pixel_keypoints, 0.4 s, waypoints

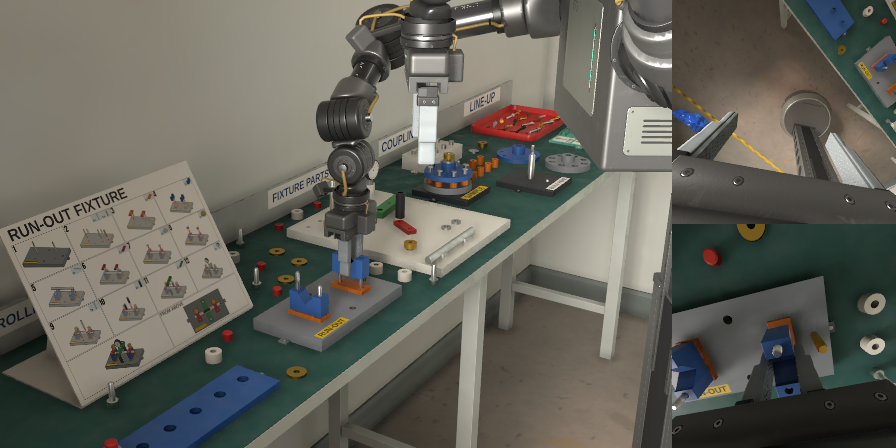R 28 79 1795, 0 93 37, 56 -30 77, 26. L 110 -106 1194, 0 93 37, 2 -37 93, 110. Base. Camera 781, 0 -93 -37

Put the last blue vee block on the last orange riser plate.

R514488505511579510517573499 L590232500584353500590396500 B500500499
